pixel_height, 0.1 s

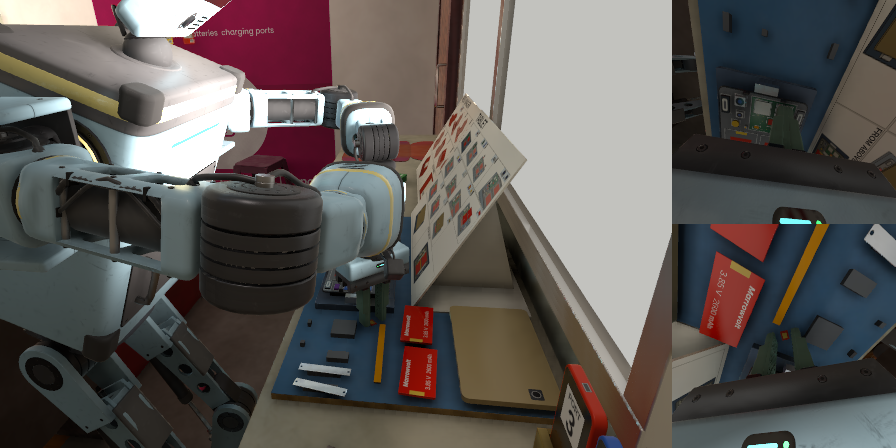R 43 431 600, 0 100 0, -87 0 -49, 21. L 73 403 830, 0 100 0, 99 0 -16, 0. Base. Camera 460, -2 40 92, 100 4 0

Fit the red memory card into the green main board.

R372317022500500500500 L376235063 B500500500
